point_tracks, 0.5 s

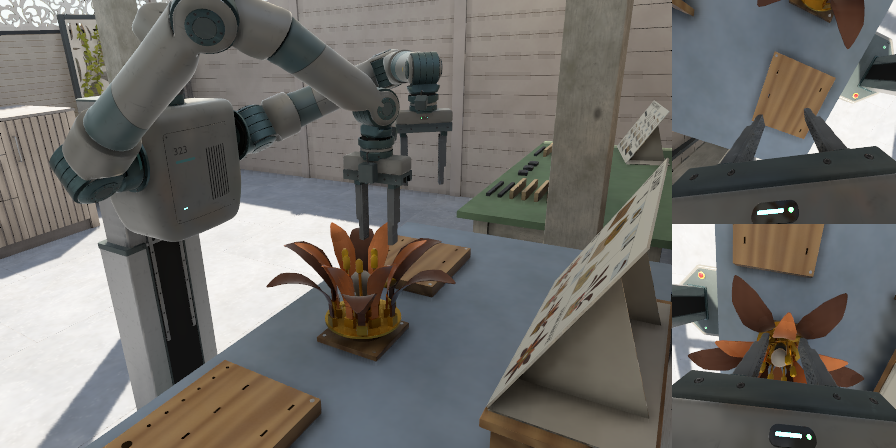R 87 23 1032, 5 94 34, 83 15 -53, 54. L 212 -109 1227, 6 94 34, -100 3 8, 73. Base. Camera 578, -5 -94 -34
0: (376.1, 177.6, 0.991)
1: (361.7, 231.5, 1.052)
2: (393.5, 237.4, 1.012)
10: (422.2, 129.0, 1.186)
11: (402.7, 179.1, 1.230)
12: (441.4, 177.7, 1.223)
base: (0.000, 0.000, 0.000)

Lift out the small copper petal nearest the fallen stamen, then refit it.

0: (376.1, 192.5, 1.002)
1: (362.3, 244.9, 1.063)
2: (393.8, 251.2, 1.023)
10: (421.9, 128.9, 1.185)
11: (402.5, 179.0, 1.230)
12: (441.2, 177.6, 1.222)
